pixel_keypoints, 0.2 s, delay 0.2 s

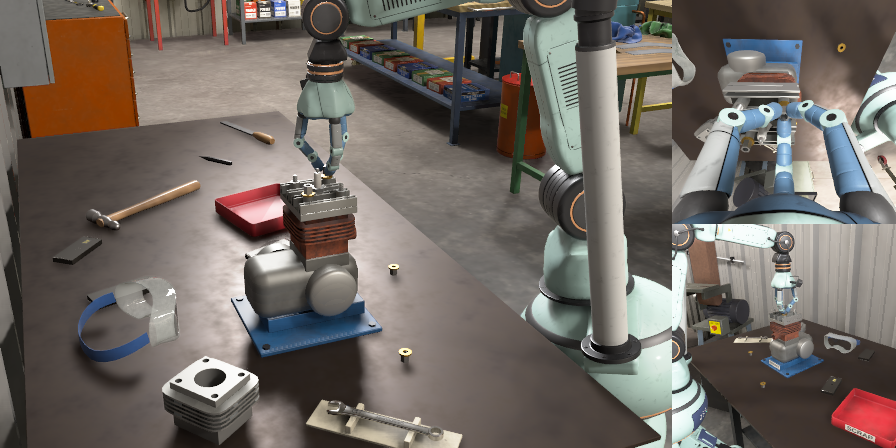R -16 -101 1301, 1 91 41, 99 5 -12, 8, tips 0 -11 145, 10 6 145, -11 7 146. Base. Camera 711, 0 -91 -41

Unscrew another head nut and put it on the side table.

R488307500478409500501410499t500491501i508504501m494503501 B500500500
